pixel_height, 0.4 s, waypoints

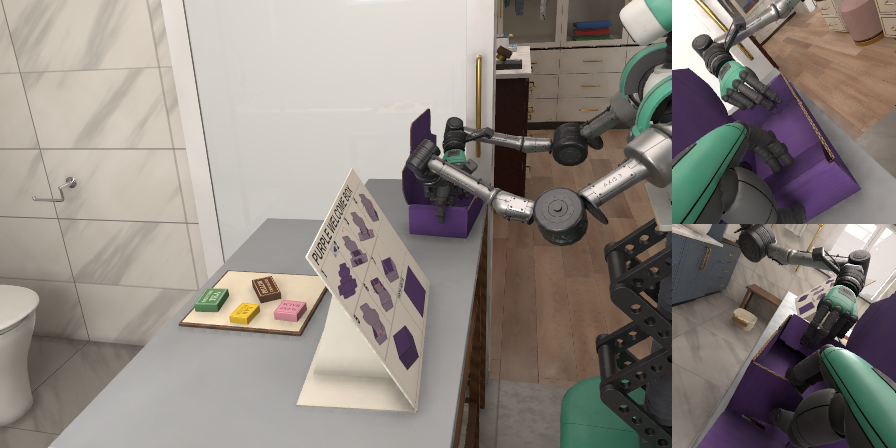R 307 609 1652, 5 92 -39, -27 -37 -89, 0, tips 15 40 123, 25 52 125, 7 53 124, -10 43 56, -22 43 50. L 227 587 1473, 5 99 12, -38 13 -92, 41, tips 15 -19 124, 24 -75 125, 6 -75 125, -10 -40 66, -21 -39 59. Base. Camera 645, -3 38 93, 100 8 0

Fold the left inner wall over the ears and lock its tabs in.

R463196030499500497500t506526488i495487494m497484490r500500500l500499501 L443213054500500500498t500500501i499500500m499501500r500500500l500500500 B500500500
